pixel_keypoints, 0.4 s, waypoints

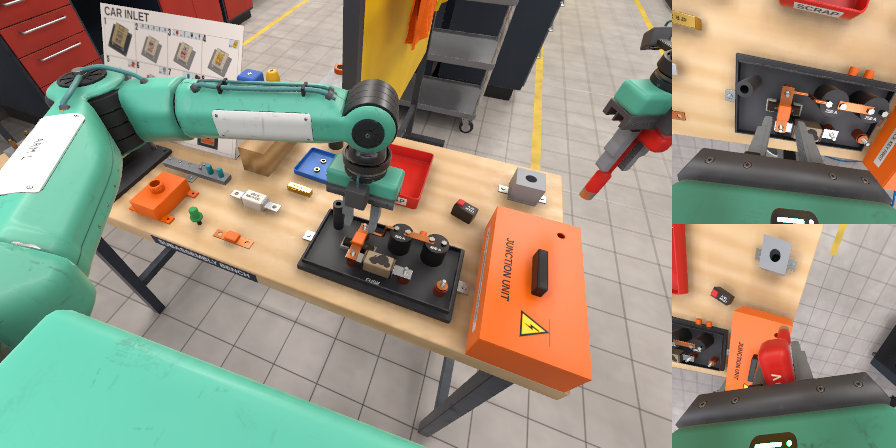R 431 -96 503, 1 64 77, 100 -4 3, 21. L 44 -5 580, 0 64 77, 92 30 -24, 34. Base. Camera 542, 0 -64 -77

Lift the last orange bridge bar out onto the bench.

R838292499771405500784405498 L526450567536524559509511557 B500500500
